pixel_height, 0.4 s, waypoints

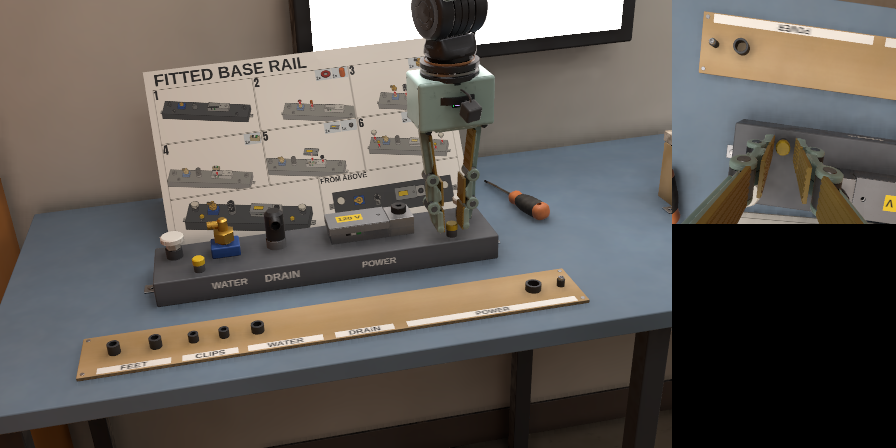R 152 593 1202, 1 100 1, -99 1 -17, 29. Base. Camera 677, -3 45 89, 100 6 0

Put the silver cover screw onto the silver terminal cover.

R451207096500500500499 B500500500
